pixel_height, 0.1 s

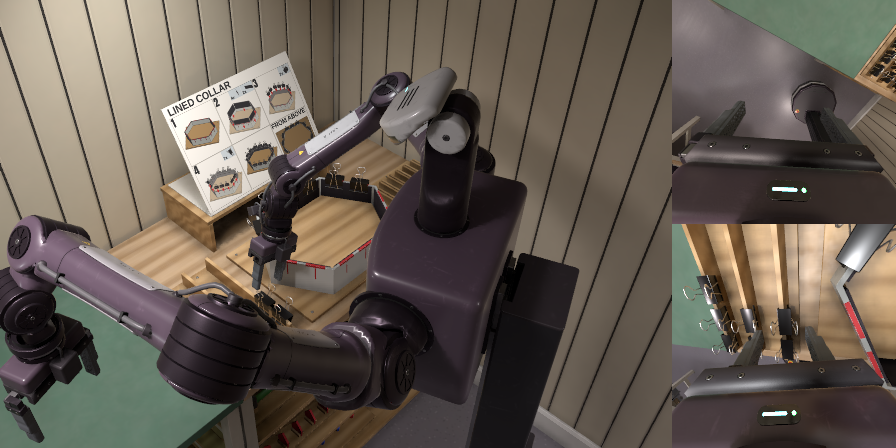R -163 1207 1157, -19 96 -20, 67 28 69, 60. L -385 846 576, 0 100 0, 41 0 91, 110. Base. Camera 1313, 0 67 75, 100 0 0

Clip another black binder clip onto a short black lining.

R265286083 L063398467 B500500500
